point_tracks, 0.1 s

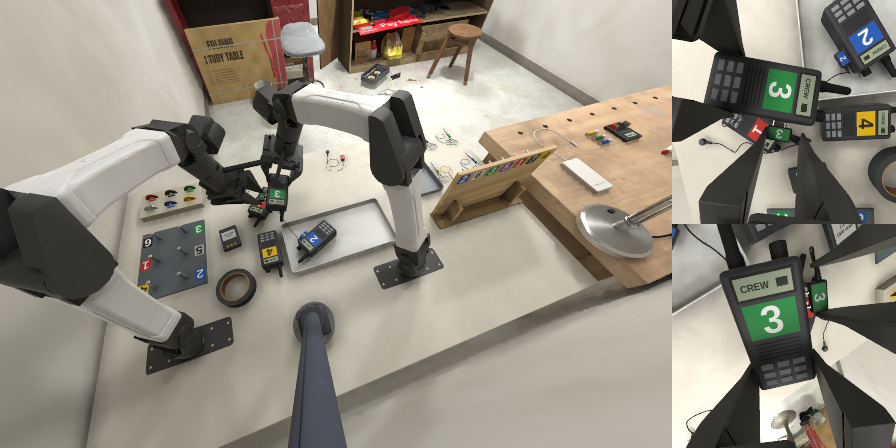R -168 -126 668, -36 40 85, -93 -12 -34, 59. L -212 -75 629, 24 36 90, 1 93 -37, 35. Camera 1430, 0 -52 -85
0: (284.7, 153.2, 0.567)
1: (291.2, 182.4, 0.682)
2: (263.8, 177.5, 0.655)
10: (229.6, 171.4, 0.520)
11: (257.2, 204.8, 0.618)
12: (259.6, 187.1, 0.639)

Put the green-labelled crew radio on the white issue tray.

0: (284.8, 153.3, 0.567)
1: (289.8, 182.2, 0.680)
2: (265.9, 178.0, 0.657)
10: (230.8, 171.9, 0.520)
11: (258.2, 203.4, 0.620)
12: (259.8, 188.8, 0.637)
